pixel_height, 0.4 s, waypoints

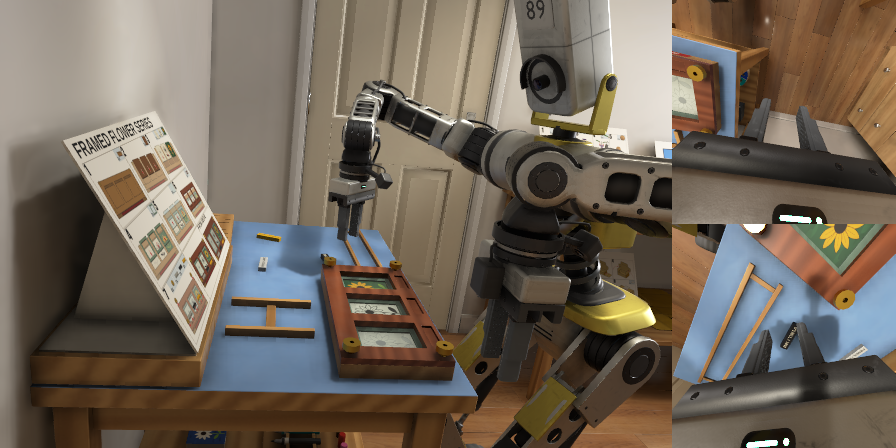R 59 320 1020, 0 100 0, -57 0 -82, 35. L 212 282 487, 0 100 0, 11 0 -99, 36. Base. Camera 403, 3 28 96, 99 -10 0

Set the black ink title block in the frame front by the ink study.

R331233069501568500500 L499357121 B500500500
